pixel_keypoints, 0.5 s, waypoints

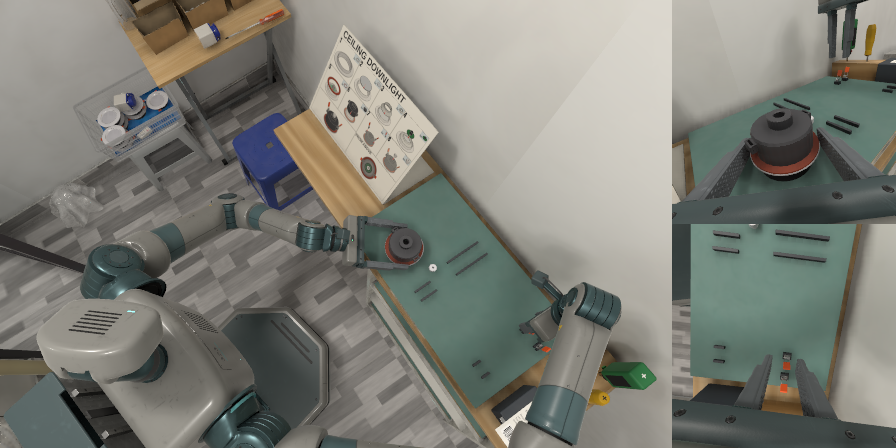R 468 233 964, 6 33 94, 85 -51 13, 38. L 183 62 1121, 96 12 24, -3 94 -33, 104. Base. Camera 1141, -6 -33 -94

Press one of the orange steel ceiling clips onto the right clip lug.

R723648520691665518709645518 L524525500565563501564502499 B500500500
